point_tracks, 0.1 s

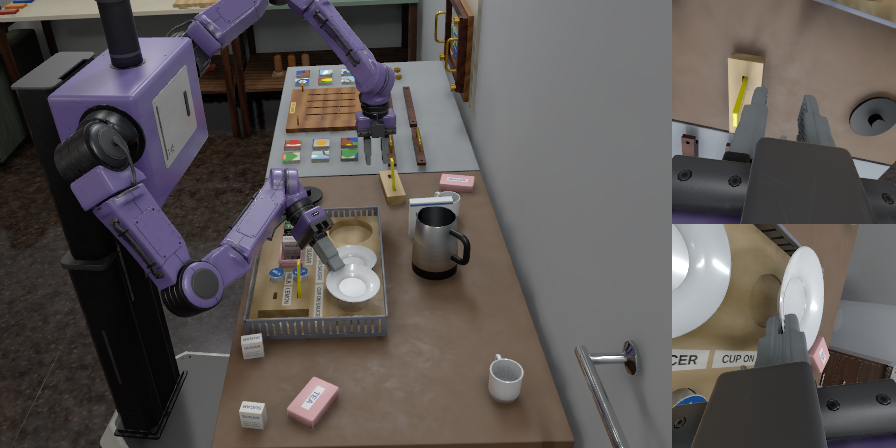R -1 88 1384, 54 81 -20, 34 -43 -84, 3. L 102 -166 1657, 5 83 55, -100 9 -4, 30. Base. Camera 937, -5 -83 -56
0: (304.2, 218.2, 1.408)
1: (332.7, 266.6, 1.393)
2: (336.4, 262.4, 1.374)
10: (374.5, 113.1, 1.590)
11: (365.4, 157.9, 1.656)
12: (385.2, 156.3, 1.658)
base: (0.000, 0.000, 0.000)

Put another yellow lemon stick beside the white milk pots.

0: (303.4, 227.7, 1.423)
1: (331.7, 275.5, 1.407)
2: (334.9, 272.0, 1.390)
10: (388.8, 104.6, 1.619)
11: (379.4, 149.0, 1.684)
12: (398.8, 147.3, 1.687)
